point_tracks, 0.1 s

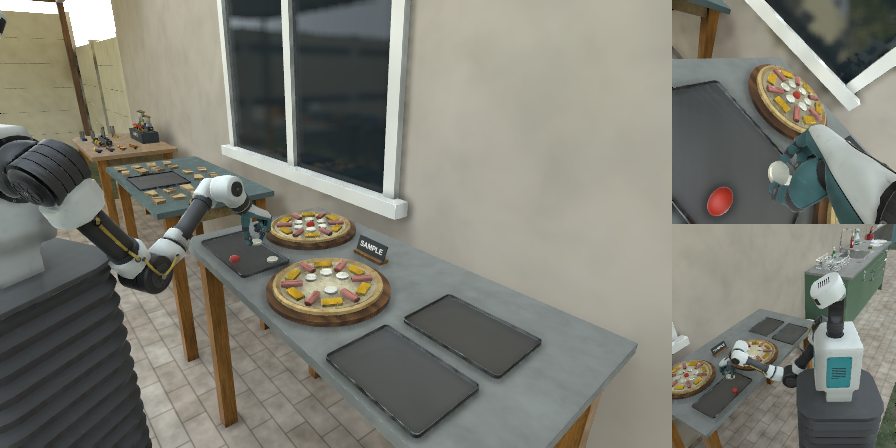R -258 48 1296, 0 93 36, 59 -29 75, 18, tips 15 23 124, 15 68 125, 6 44 69, -10 40 61, -21 40 56. Base. Camera 585, 0 -93 -36
0: (252.4, 202.7, 1.252)
1: (250.7, 239.9, 1.281)
2: (259.4, 236.1, 1.310)
3: (0.015, 0.023, 0.124)
4: (0.015, 0.068, 0.125)
5: (0.006, 0.044, 0.069)
6: (-0.010, 0.040, 0.061)
7: (-0.021, 0.040, 0.056)
base: (0.000, 0.000, 0.000)

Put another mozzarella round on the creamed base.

0: (262.5, 204.3, 1.205)
1: (261.8, 242.0, 1.241)
2: (268.0, 239.9, 1.256)
3: (0.015, 0.029, 0.123)
4: (0.015, 0.062, 0.125)
7: (-0.020, 0.039, 0.056)
